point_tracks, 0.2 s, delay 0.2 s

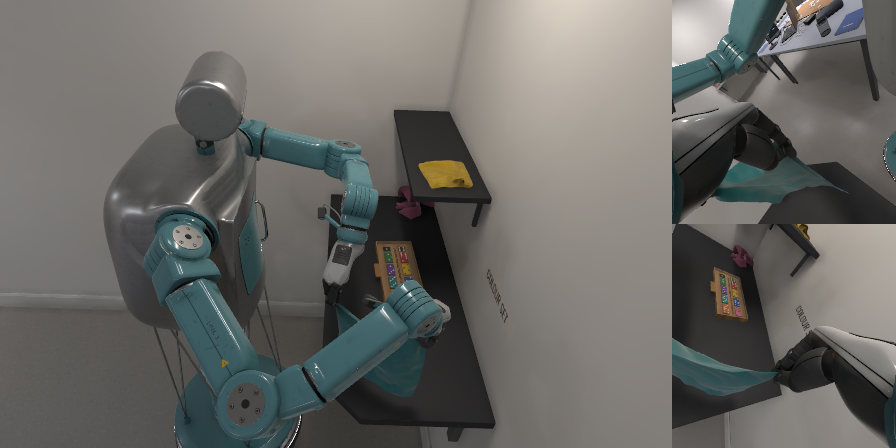R 178 235 832, -3 79 61, 70 -42 57, 0, tips 14 44 124, 22 49 125, 4 49 126. L -3 164 917, -3 79 61, 31 -57 76, 0, tips 9 -53 118, 20 -40 120, 11 -60 128. Base. Camera 961, 3 -79 -61
0: (433.6, 299.4, 0.759)
1: (420.4, 342.5, 0.827)
2: (426.1, 336.7, 0.838)
3: (0.014, 0.044, 0.124)
4: (0.022, 0.049, 0.125)
5: (0.004, 0.049, 0.126)
10: (335.2, 257.0, 0.844)
11: (335.0, 293.7, 0.925)
12: (332.2, 300.1, 0.909)
13: (0.009, -0.053, 0.118)
14: (0.020, -0.040, 0.120)
15: (0.011, -0.060, 0.128)
base: (0.000, 0.000, 0.000)

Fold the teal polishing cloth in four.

0: (433.6, 299.7, 0.759)
1: (420.3, 342.7, 0.827)
2: (426.1, 336.9, 0.839)
3: (0.021, 0.082, 0.100)
4: (0.017, 0.021, 0.109)
5: (0.005, 0.033, 0.116)
10: (335.3, 257.2, 0.844)
11: (335.1, 293.9, 0.925)
12: (332.3, 300.3, 0.909)
13: (0.020, -0.076, 0.103)
14: (0.019, -0.028, 0.112)
15: (0.005, -0.039, 0.117)
